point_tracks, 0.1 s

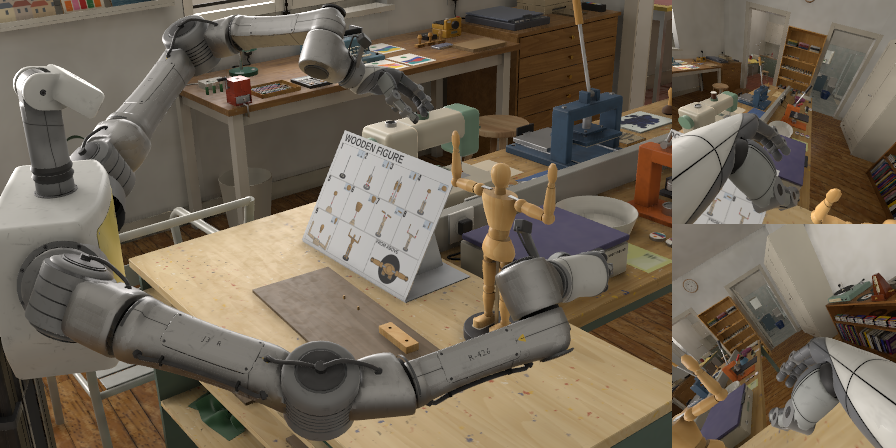R 383 65 1437, 2 -1 100, 100 -5 -2, 39, tips 14 23 134, 26 78 136, 7 78 135, -11 43 71. L 168 -227 1765, 69 72 -4, -43 36 -83, 47, tips 13 -19 134, 25 -82 135, 7 -82 136, -11 -43 71. Base. Camera 939, -5 -91 -40
0: (587.2, 267.2, 1.317)
1: (549.8, 263.3, 1.438)
2: (585.5, 261.7, 1.437)
3: (0.014, 0.023, 0.134)
4: (0.026, 0.078, 0.136)
5: (0.007, 0.078, 0.135)
6: (-0.011, 0.043, 0.071)
10: (376.9, 68.5, 1.770)
11: (412.3, 114.9, 1.738)
12: (423.8, 106.6, 1.793)
13: (0.013, -0.019, 0.134)
14: (0.025, -0.082, 0.135)
15: (0.007, -0.082, 0.136)
16: (-0.011, -0.043, 0.071)
base: (0.000, 0.000, 0.000)

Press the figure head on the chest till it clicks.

done
